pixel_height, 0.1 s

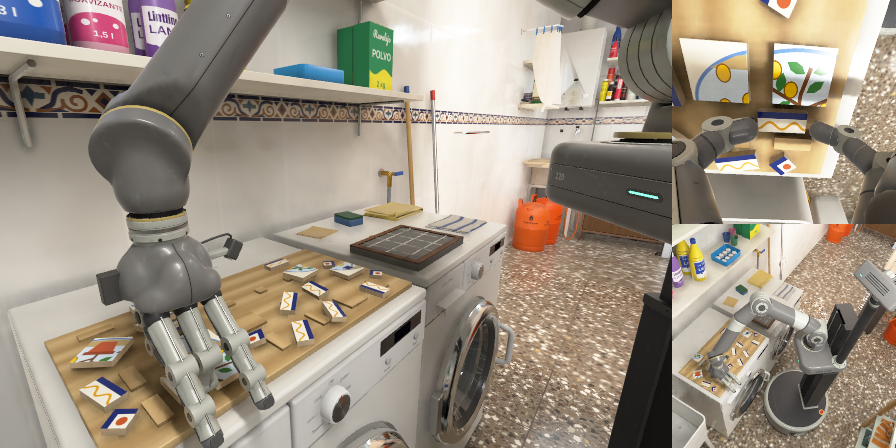R -195 288 360, 0 100 -1, 76 -1 -65, 52, tips 0 -38 161, 30 125 157, 0 37 164, -30 125 157. Base. Camera 324, 0 27 96, 100 1 0

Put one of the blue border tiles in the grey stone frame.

R179376030500500500501t500500500i500500500m500500500r500500500 B500500500
